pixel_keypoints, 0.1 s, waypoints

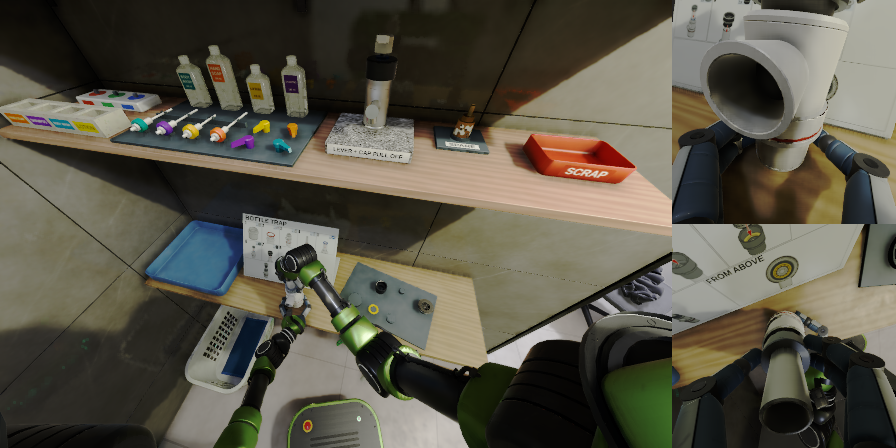R -168 231 863, 0 68 73, 89 33 -31, 45, tips 0 -31 145, 12 29 146, -12 33 146. L -168 316 945, -6 -56 82, 100 -4 4, 50, tips 0 33 144, 12 -33 146, -12 -35 146. Base. Camera 934, 0 -68 -73

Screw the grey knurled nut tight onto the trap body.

R451563499448582501464594497t500497500i500503500m500503500 L457651501466610501453612501t500471491i500525493m500527493 B500500500
